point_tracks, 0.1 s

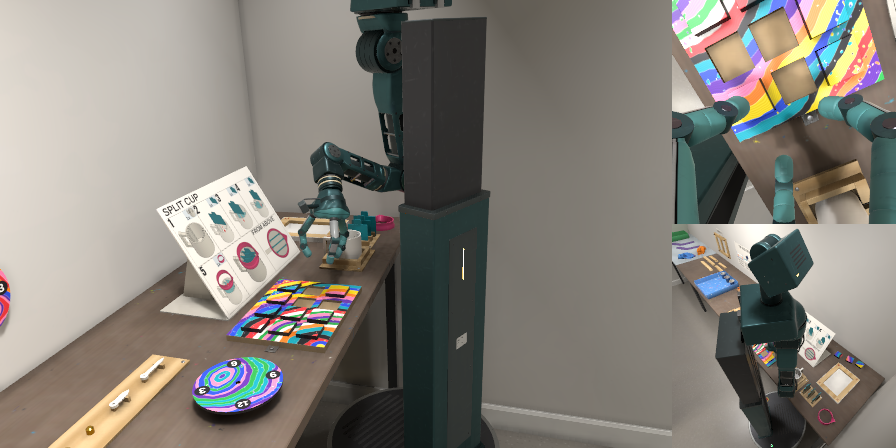R -26 74 1318, -10 98 15, -29 -18 94, 68, tips 0 -42 153, 37 21 152, -37 21 152. Base. Camera 602, -6 -94 -33
0: (329.1, 204.8, 1.300)
1: (329.3, 257.1, 1.277)
2: (319.5, 249.0, 1.359)
3: (0.000, -0.042, 0.153)
4: (0.037, 0.021, 0.152)
5: (-0.037, 0.021, 0.152)
base: (0.000, 0.000, 0.000)

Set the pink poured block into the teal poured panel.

0: (327.6, 197.4, 1.333)
1: (321.0, 248.2, 1.314)
2: (305.4, 236.8, 1.388)
3: (0.000, -0.043, 0.152)
4: (0.037, 0.022, 0.152)
5: (-0.038, 0.021, 0.153)
